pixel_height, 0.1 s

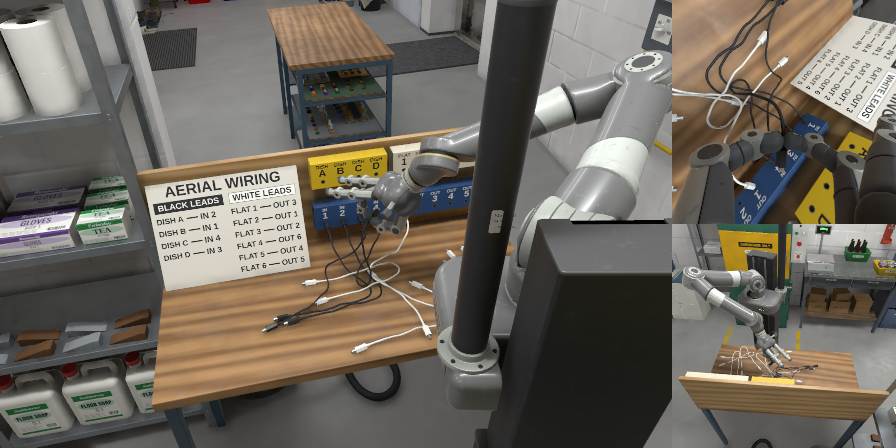R 51 751 1030, -52 79 31, -70 -61 37, 0, tips 0 -13 158, 30 120 161, 0 9 160, -30 120 161. Base. Camera 944, -3 59 80, 100 4 0

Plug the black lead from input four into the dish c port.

R368213201502483508500t500504498i500500500m500494497r500500500 B500500500
